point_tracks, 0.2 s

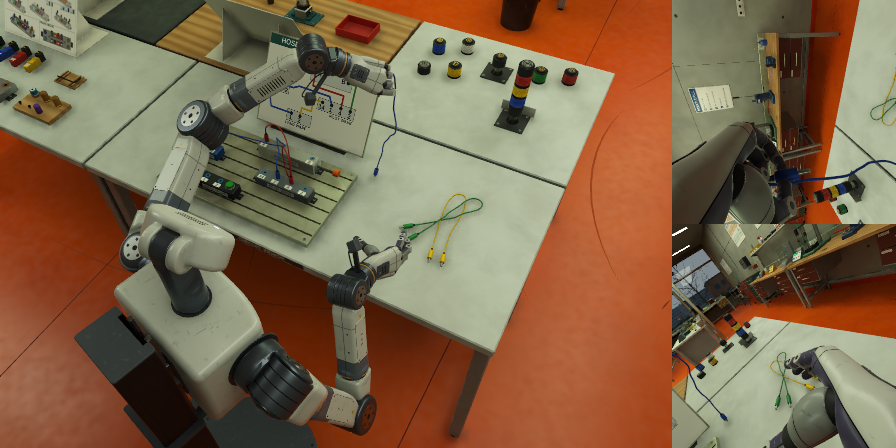R 111 36 1452, -9 -48 87, 100 -6 7, 96, tips 15 -12 123, 21 106 124, 4 106 125, -13 107 122, -28 104 102. L 124 -346 1459, 53 -10 84, -77 -49 42, 2, tips 16 -34 106, 19 -57 108, 7 -45 62, -10 -43 56, -22 -42 50. Base. Camera 1400, -4 -62 -78
0: (387.6, 263.6, 1.347)
1: (356.5, 238.8, 1.448)
2: (402.7, 236.1, 1.456)
3: (0.015, -0.012, 0.123)
4: (0.021, 0.106, 0.124)
5: (0.004, 0.106, 0.125)
6: (-0.013, 0.107, 0.122)
7: (-0.028, 0.104, 0.102)
10: (361.1, 79.9, 1.358)
11: (381.1, 83.1, 1.464)
12: (388.2, 86.5, 1.455)
13: (0.016, -0.034, 0.106)
14: (0.019, -0.057, 0.108)
15: (0.007, -0.045, 0.062)
16: (-0.010, -0.043, 0.056)
17: (-0.022, -0.042, 0.050)
base: (0.000, 0.000, 0.000)

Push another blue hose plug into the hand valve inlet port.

10: (361.1, 79.8, 1.358)
11: (381.4, 83.2, 1.463)
12: (387.9, 86.3, 1.455)
13: (0.017, -0.043, 0.101)
14: (0.020, -0.049, 0.104)
16: (-0.010, -0.043, 0.055)
17: (-0.021, -0.042, 0.050)
